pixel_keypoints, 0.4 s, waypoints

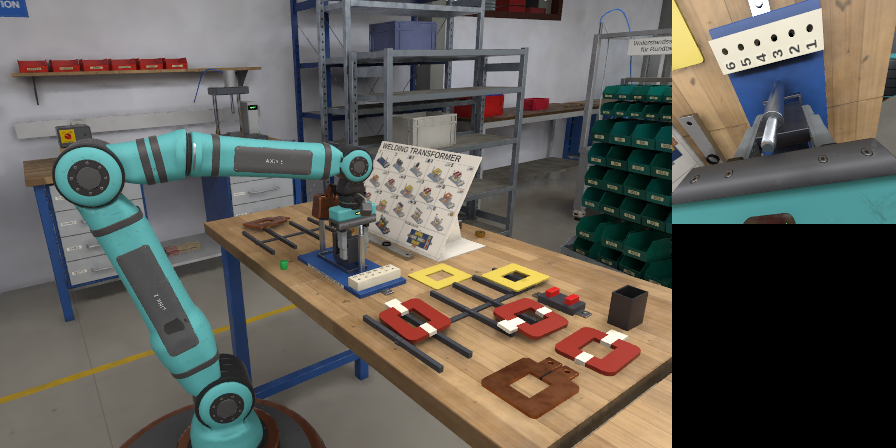R 44 69 1176, 3 95 31, -84 20 -51, 50. Base. Camera 495, -3 -95 -31

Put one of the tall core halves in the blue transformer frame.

R516474501527538499507546504 B500500500
